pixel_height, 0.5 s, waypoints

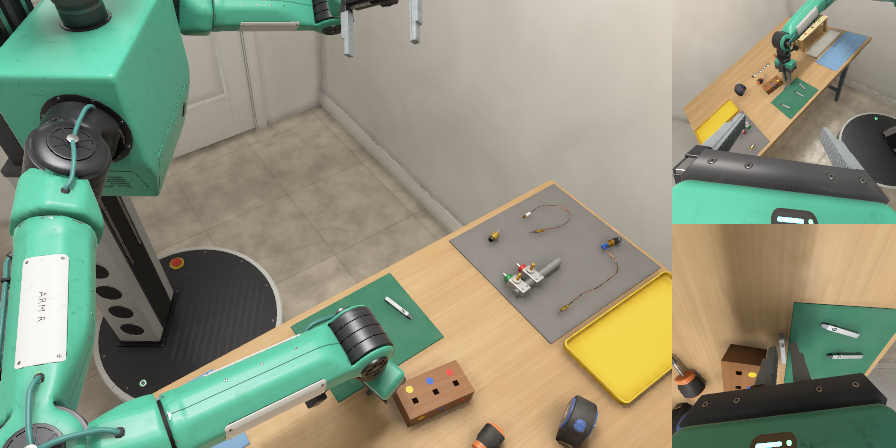R 56 806 344, 15 98 16, -72 0 69, 19. L 72 442 775, 2 65 -76, -87 39 31, 110. Camera 842, -1 76 65, 100 1 0

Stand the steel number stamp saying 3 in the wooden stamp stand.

R371382029507510494500 L380041400500500500500
